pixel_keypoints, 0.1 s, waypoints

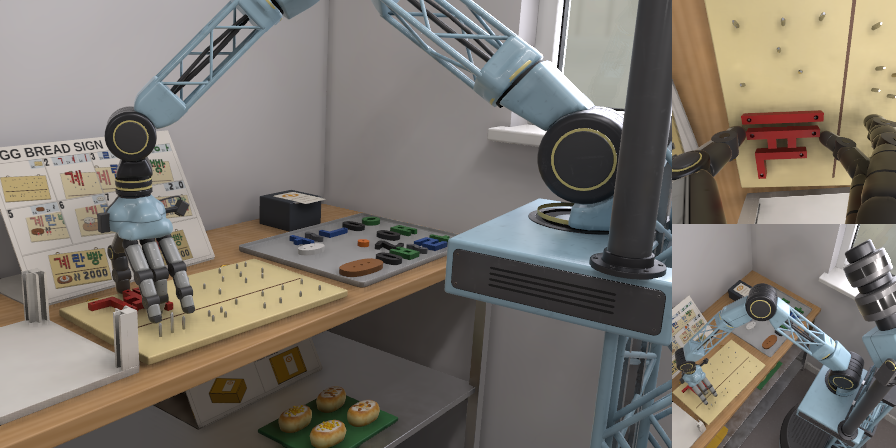R -340 119 1291, -2 96 27, 67 21 -71, 99, tips 0 -64 176, 30 108 169, 0 59 178, -30 108 169. Camera 490, 3 -97 -25

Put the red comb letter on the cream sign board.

R301490498287576501322606494t500496500i500508496m500506500r500508494
